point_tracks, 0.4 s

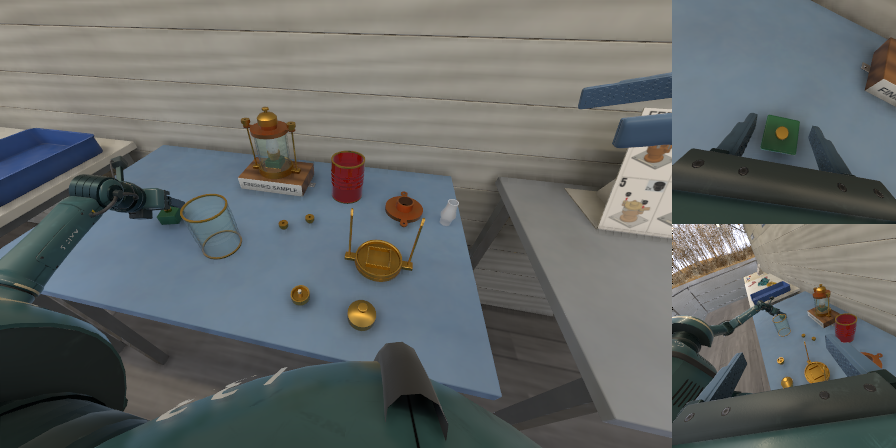R 250 -101 218, -86 -7 51, 46 -57 69, 110. L -479 -52 683, -6 6 100, 100 -7 7, 73. Base. Head 13 44. Camera 488, 0 -72 -70
0: (882.7, 77.6, 0.156)
1: (643.5, 132.5, 0.173)
2: (593.4, 94.9, 0.262)
10: (131.7, 197.8, 0.564)
11: (181.8, 203.6, 0.686)
12: (147.4, 205.6, 0.680)
base: (0.000, 0.000, 0.000)
head: (0.223, 0.769)

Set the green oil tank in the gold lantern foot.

0: (882.4, 77.6, 0.156)
1: (643.4, 132.5, 0.173)
2: (593.4, 95.0, 0.262)
10: (136.6, 204.9, 0.577)
11: (182.9, 209.6, 0.700)
12: (153.1, 211.3, 0.694)
